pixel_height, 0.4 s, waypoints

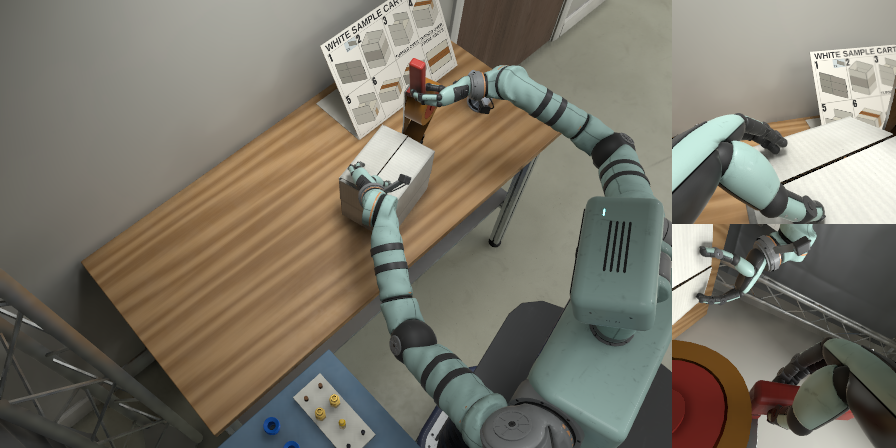R 155 1081 963, -83 27 48, -55 -32 -77, 16, tips 6 24 104, 18 50 104, 6 56 106. L 49 1229 830, 37 74 57, 78 9 -62, 67, tips 16 -1 105, 18 -80 105, 4 -81 105. Base. Camera 1419, -3 87 49, 100 4 0

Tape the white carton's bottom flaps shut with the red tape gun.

R418092334501500499486t522534483i499486494m498482491 L374176184499501500502t497502500i500500500m499500500 B500500500
